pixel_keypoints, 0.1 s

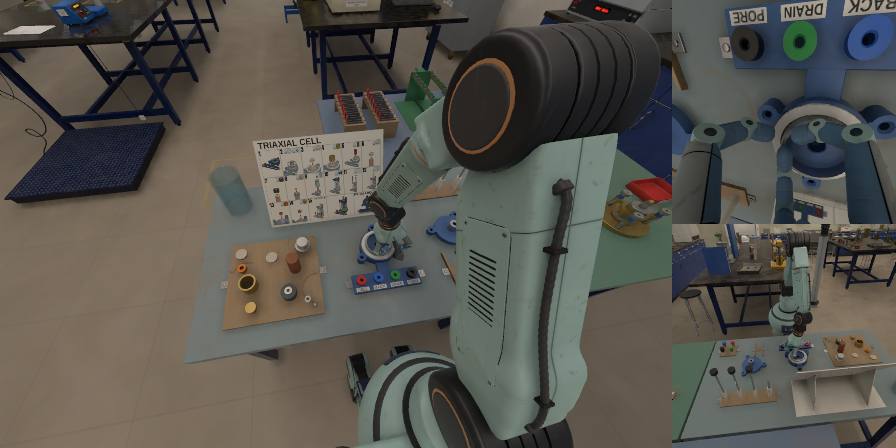R 181 72 738, 23 52 82, -91 -19 37, 20, tips 0 -20 133, 15 9 131, -14 9 132. Base. Camera 683, 0 -57 -82

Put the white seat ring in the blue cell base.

R552504501561534498547529503t500501500i506503502m499501500
